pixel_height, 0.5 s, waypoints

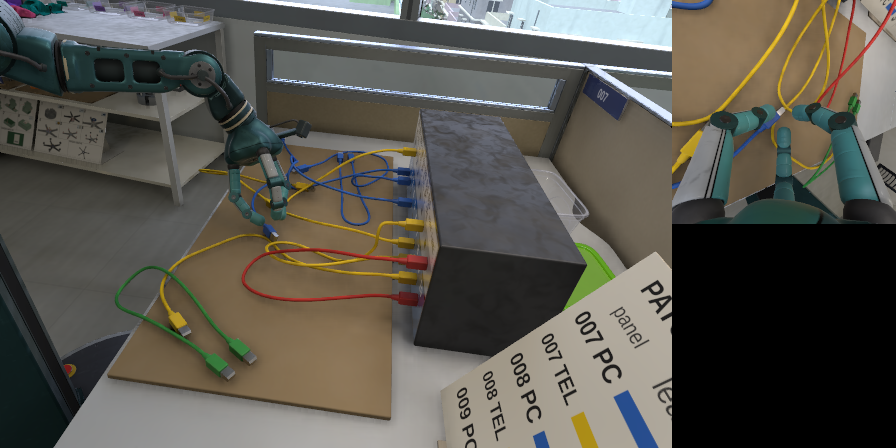R -81 387 580, 33 77 -55, -54 -32 -78, 25, tips 0 -21 153, 18 10 152, -18 10 153. Base. Camera 442, 4 57 82, 100 -7 0

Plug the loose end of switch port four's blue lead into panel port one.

R272219041500500500501t500500500i501500500m500500500 B500500500
